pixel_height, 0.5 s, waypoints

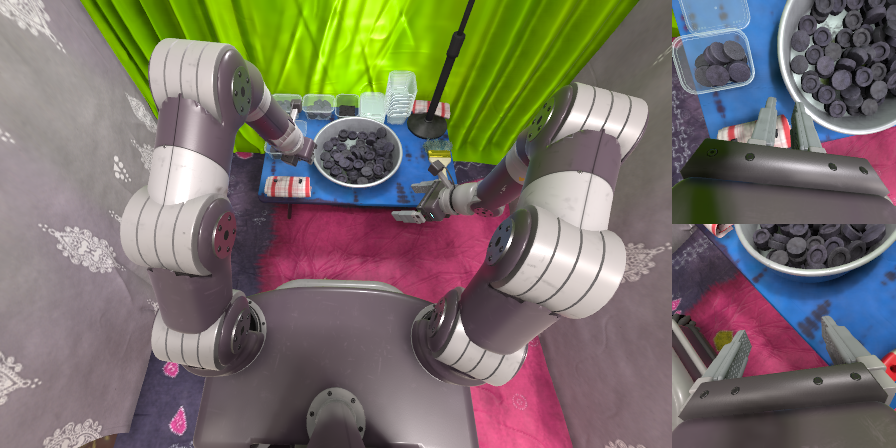R 193 679 413, -55 73 41, 58 -2 81, 94. L -86 648 540, 17 90 40, 92 -1 -38, 23. Camera 739, 0 89 45, 100 0 0

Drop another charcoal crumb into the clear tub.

R407201059500500500500 L299172059492497504500
